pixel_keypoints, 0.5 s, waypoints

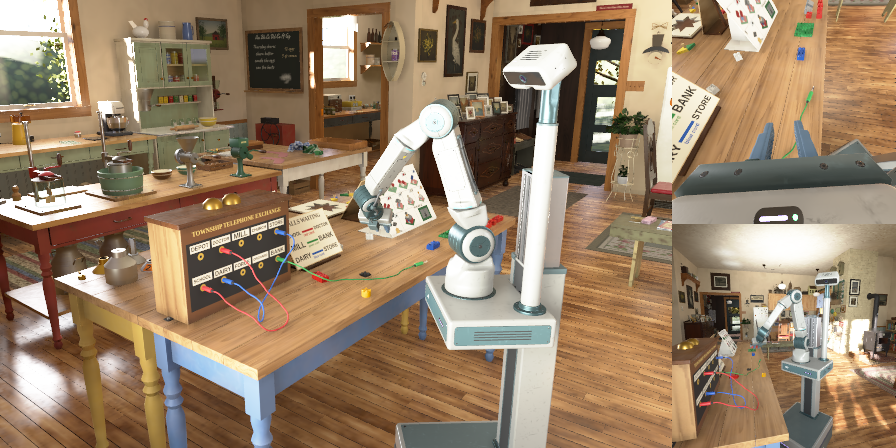R 165 16 1956, 30 44 85, 92 10 -38, 28. Base. Camera 746, -1 -96 -27

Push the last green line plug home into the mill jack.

R557516575568537565578541557
